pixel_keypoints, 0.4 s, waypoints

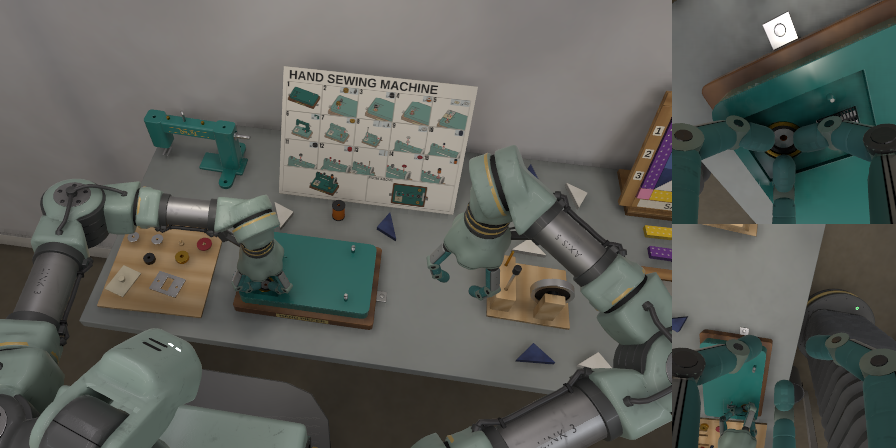R 203 81 863, -1 56 83, -48 72 -49, 41, tips 0 -29 147, 25 15 146, -25 15 146. L -146 124 1124, -1 56 83, 4 -83 56, 18, tips 0 17 132, 15 -8 132, -14 -8 132. Base. Camera 1047, 1 -56 -83

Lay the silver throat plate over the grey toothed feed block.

R642513500633551501617599499t500501499i500500500m500500500 L423542498430572500428600497t500502500i503499500m497498500 B500500500
